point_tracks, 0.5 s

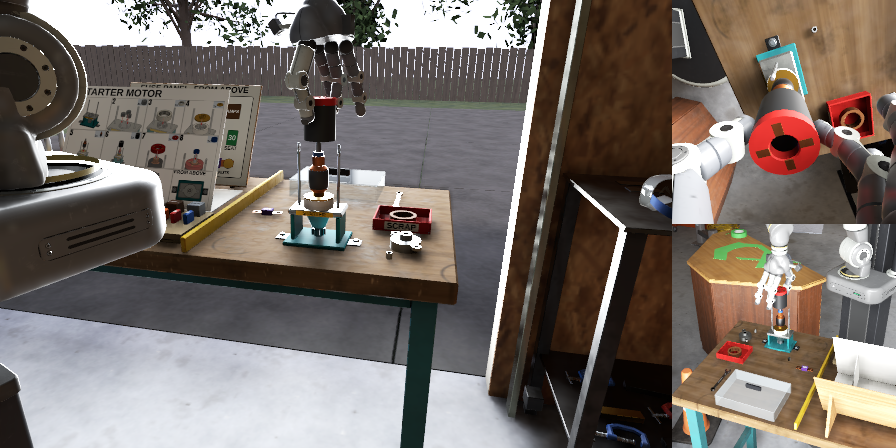R -29 -205 801, -1 94 34, 53 -28 80, 50, tips 0 -38 176, 30 94 176, 0 35 178, -30 95 176. Base. Camera 329, 1 -94 -34
0: (318.7, 35.2, 0.761)
1: (307.4, 109.6, 0.773)
2: (329.6, 106.6, 0.829)
3: (0.000, -0.038, 0.176)
4: (0.030, 0.094, 0.176)
5: (0.000, 0.035, 0.178)
6: (-0.030, 0.095, 0.176)
base: (0.000, 0.000, 0.000)

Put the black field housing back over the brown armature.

0: (317.1, 69.2, 0.779)
1: (308.5, 140.8, 0.797)
2: (325.7, 136.9, 0.842)
3: (0.000, -0.024, 0.172)
4: (0.030, 0.095, 0.176)
5: (0.000, 0.015, 0.172)
